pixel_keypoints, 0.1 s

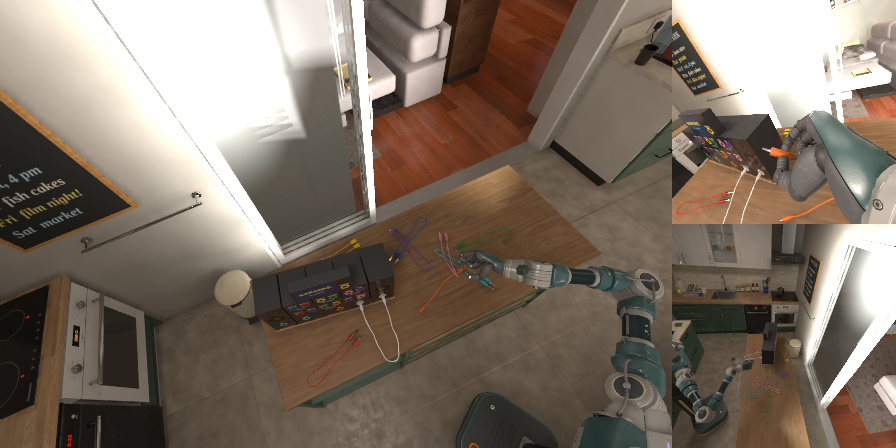R 423 158 1044, -75 51 43, -33 -84 42, 1, tips 17 35 106, 19 56 108, 6 45 63, -10 43 56, -22 42 51. Base. Camera 2213, -14 -52 -84

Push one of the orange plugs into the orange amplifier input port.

R665529461629554462627549458t501506497i501493496m500500500r499499500l501499501 B500500500
